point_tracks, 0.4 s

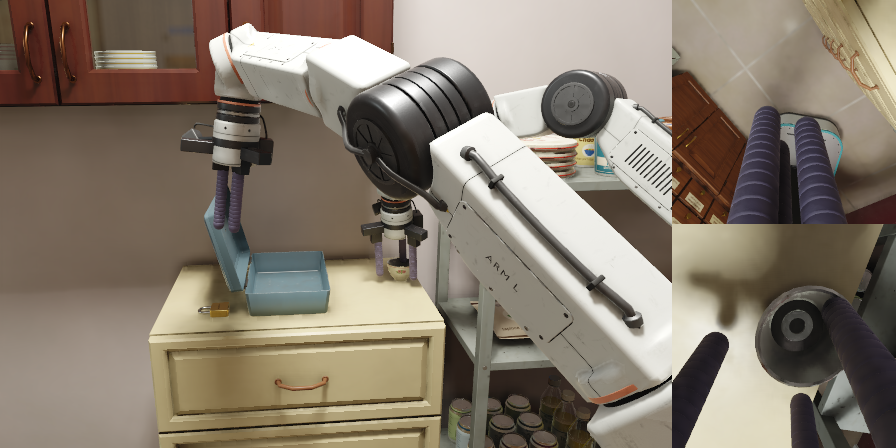R 142 101 1274, 9 87 48, 32 -48 82, 72. L -165 -2 867, -13 96 24, 31 -19 93, 14. Camera 475, -1 -96 -27
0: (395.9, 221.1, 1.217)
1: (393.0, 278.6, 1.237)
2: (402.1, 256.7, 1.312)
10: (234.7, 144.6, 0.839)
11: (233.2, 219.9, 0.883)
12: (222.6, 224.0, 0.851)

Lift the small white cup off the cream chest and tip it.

0: (396.0, 218.6, 1.214)
1: (393.2, 275.8, 1.236)
2: (402.0, 254.8, 1.308)
10: (234.6, 144.7, 0.839)
11: (233.1, 220.0, 0.883)
12: (222.5, 224.1, 0.851)
